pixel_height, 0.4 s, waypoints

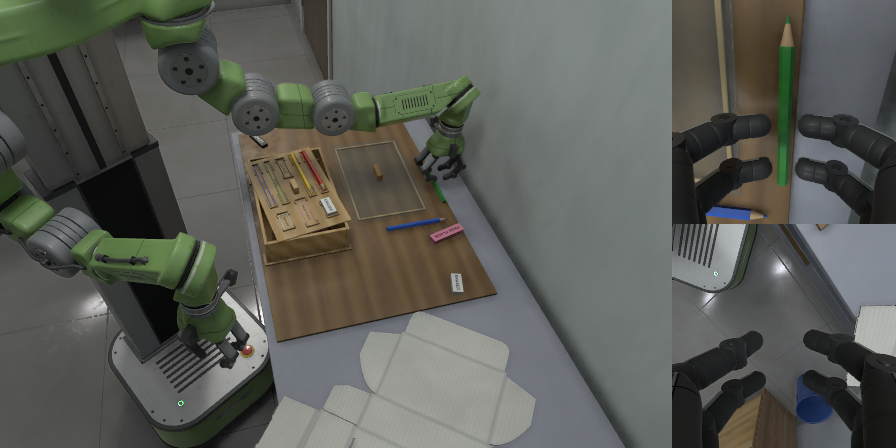R -215 827 438, 0 100 0, 92 0 -39, 30, tips 18 -23 147, 18 23 146, -18 23 146, -18 -24 146. L 272 922 1001, -7 100 -2, 96 7 25, 18, tips 19 17 130, 18 -17 130, -18 -16 131, -18 17 131. Base. Camera 964, 0 74 67, 100 0 0

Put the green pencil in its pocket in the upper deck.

R217348136500500500501t500500500i500500500m500500500r500500500 L433185006501501500505t499503500i500498500m500497500r500502500 B500500500
